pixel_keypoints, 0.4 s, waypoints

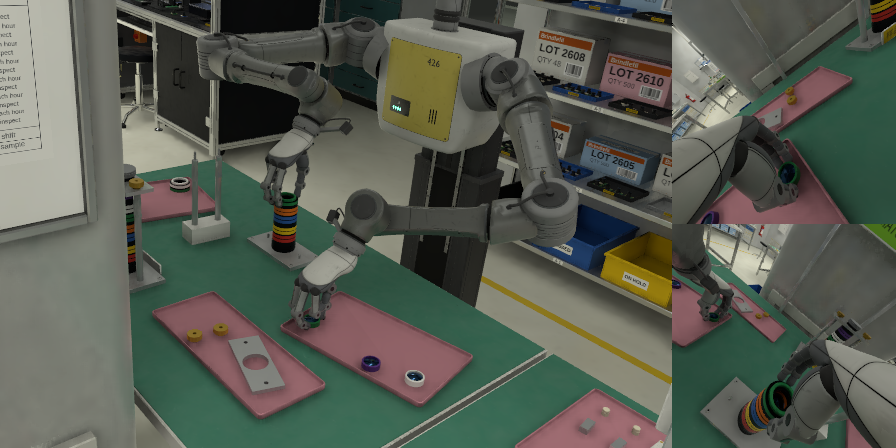R -111 -63 1539, -9 90 43, -67 26 -70, 55, tips 13 14 134, 26 84 136, 7 86 135, -11 46 60. L -47 180 1328, -9 90 43, 71 -24 66, 29, tips 15 -27 134, 26 -73 136, 7 -73 136, -11 -43 71. Base. Camera 755, 9 -90 -43

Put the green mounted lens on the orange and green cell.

R445354509456424509429435508t499498500i499504500m500502500r500497510 L480551498481627495469636503t501485496i499508498m500507497r500500495 B500500500
